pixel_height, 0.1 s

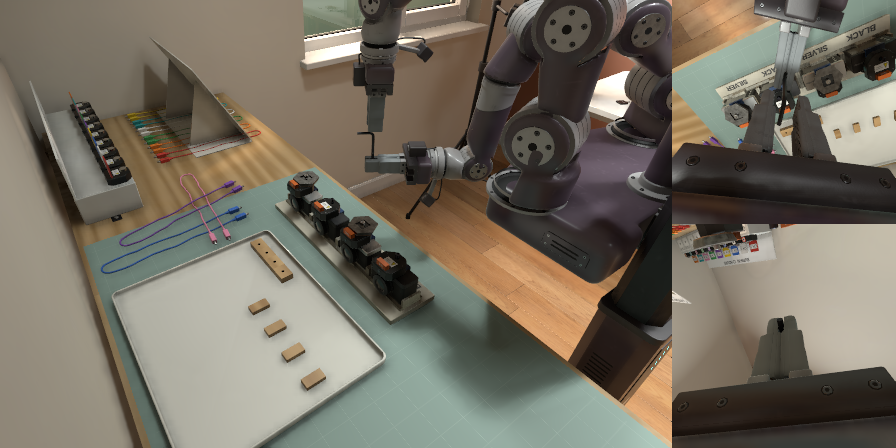R 75 464 797, -100 1 -1, 1 0 -100, 4. L 78 368 798, 0 100 0, 2 0 -100, 22. Base. Camera 657, 0 62 79, 100 0 0

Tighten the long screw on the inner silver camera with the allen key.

R369163193500500500497 L372133263501502499500 B500500500
